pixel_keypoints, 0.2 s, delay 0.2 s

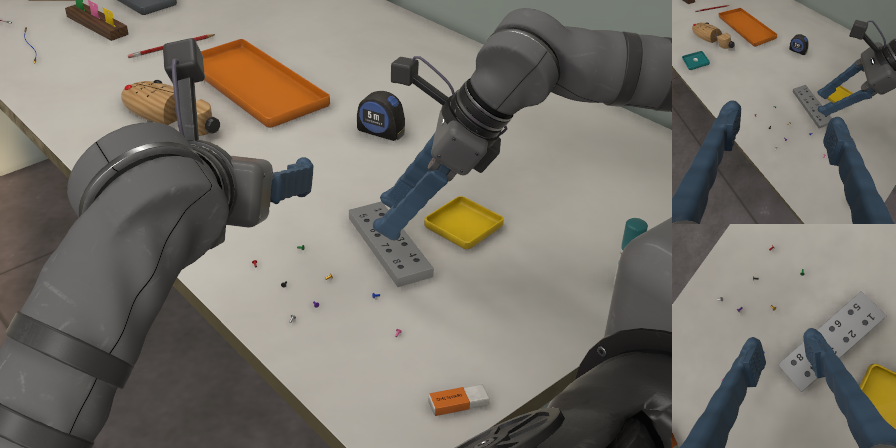R 69 -15 1063, -50 63 60, 20 -59 78, 40. L -80 -47 799, 15 -14 98, 98 12 -13, 84. Camera 726, -3 -80 -59

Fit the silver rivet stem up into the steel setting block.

R709329481634448480638407480 L396478634464497616401481614
